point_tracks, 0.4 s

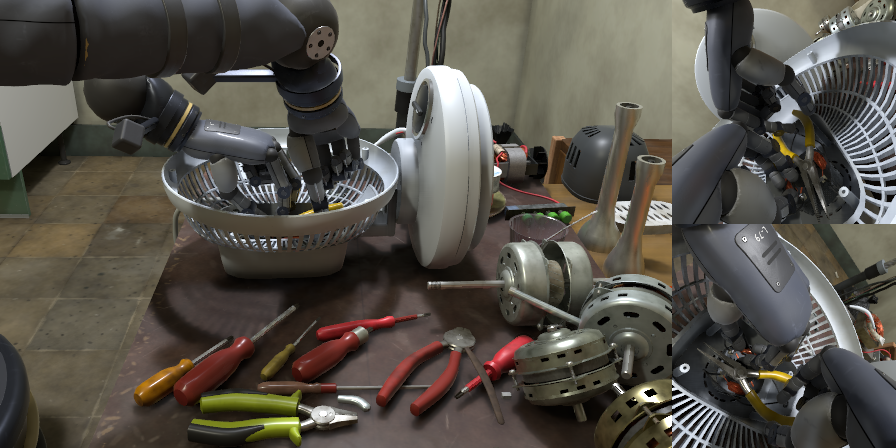R -15 -16 735, 17 95 25, 0 -26 97, 10, tips 15 29 125, 16 64 126, 7 43 75, -10 40 66, -21 39 60. L -79 -10 783, 30 83 46, -95 31 6, 5, tips 14 -37 122, 24 -57 124, 6 -59 124, -10 -41 61, -21 -41 55. Camera 396, 2 -89 -45
0: (301.9, 102.9, 0.704)
1: (321.3, 211.9, 0.721)
2: (321.8, 205.7, 0.749)
3: (0.015, 0.029, 0.125)
4: (0.016, 0.064, 0.126)
5: (0.007, 0.043, 0.075)
6: (-0.010, 0.040, 0.066)
7: (-0.021, 0.039, 0.060)
10: (232.2, 124.9, 0.727)
11: (259.2, 218.0, 0.784)
12: (279.2, 211.6, 0.782)
13: (0.014, -0.037, 0.122)
14: (0.024, -0.057, 0.124)
15: (0.006, -0.059, 0.124)
16: (-0.010, -0.041, 0.061)
17: (-0.021, -0.041, 0.055)

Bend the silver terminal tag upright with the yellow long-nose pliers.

0: (305.2, 114.2, 0.708)
1: (324.2, 222.4, 0.724)
2: (324.6, 216.0, 0.752)
3: (0.015, 0.030, 0.125)
4: (0.016, 0.063, 0.126)
10: (233.9, 132.1, 0.732)
11: (260.7, 224.0, 0.789)
12: (278.6, 218.4, 0.787)
13: (0.015, -0.038, 0.122)
15: (0.006, -0.056, 0.124)
17: (-0.021, -0.040, 0.055)
